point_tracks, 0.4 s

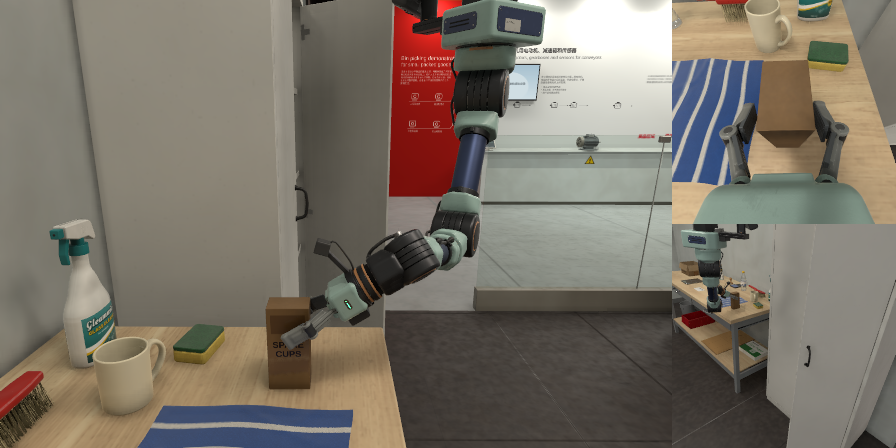R -75 175 723, -85 52 11, -3 -25 97, 71. Base. Camera 1357, 0 -97 -25
0: (351.3, 291.1, 0.710)
1: (288.4, 340.7, 0.679)
2: (292.4, 314.5, 0.768)
base: (0.000, 0.000, 0.000)

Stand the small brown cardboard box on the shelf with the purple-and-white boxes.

0: (343.0, 292.3, 0.711)
1: (279.8, 341.9, 0.679)
2: (284.8, 315.6, 0.768)
